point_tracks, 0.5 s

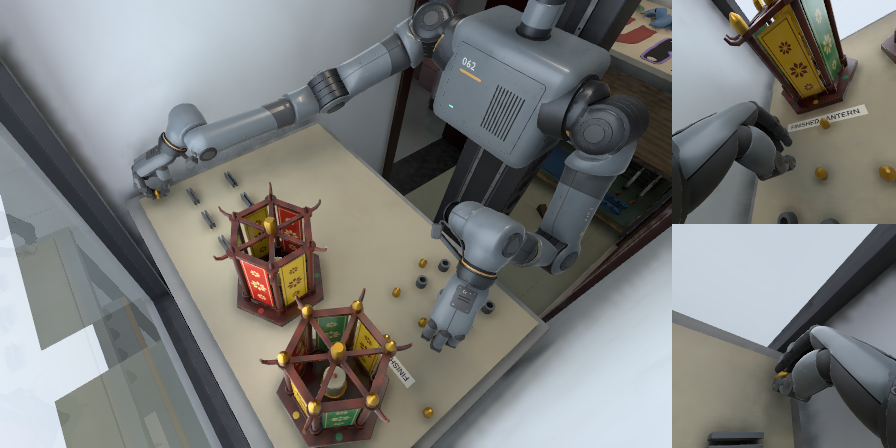R -464 -82 932, -16 64 75, -94 13 -31, 8, tips 17 33 124, 24 57 125, 6 59 125, -13 40 61. L 189 201 690, -4 60 80, 47 -70 54, 13, tips 16 -32 123, 25 -62 124, 6 -62 125, -13 -40 66. Base. Camera 748, 4 -61 -79
0: (145.1, 155.0, 0.842)
1: (161.9, 190.7, 0.937)
2: (150.1, 191.8, 0.928)
3: (0.017, 0.033, 0.124)
4: (0.024, 0.057, 0.125)
5: (0.006, 0.059, 0.125)
6: (-0.013, 0.040, 0.061)
10: (451.9, 301.0, 0.594)
11: (436.1, 320.2, 0.699)
12: (430.5, 335.1, 0.681)
13: (0.016, -0.032, 0.123)
14: (0.025, -0.062, 0.124)
15: (0.006, -0.062, 0.125)
16: (-0.013, -0.040, 0.066)
base: (0.000, 0.000, 0.000)

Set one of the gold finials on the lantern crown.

0: (148.8, 141.8, 0.767)
1: (165.5, 182.4, 0.859)
2: (156.5, 184.2, 0.852)
3: (0.018, 0.046, 0.120)
4: (0.024, 0.051, 0.123)
5: (0.006, 0.052, 0.123)
6: (-0.013, 0.041, 0.057)
10: (452.2, 300.8, 0.594)
11: (436.3, 320.1, 0.699)
12: (430.7, 335.0, 0.681)
13: (0.017, -0.032, 0.123)
14: (0.025, -0.061, 0.124)
15: (0.006, -0.062, 0.124)
16: (-0.013, -0.040, 0.067)
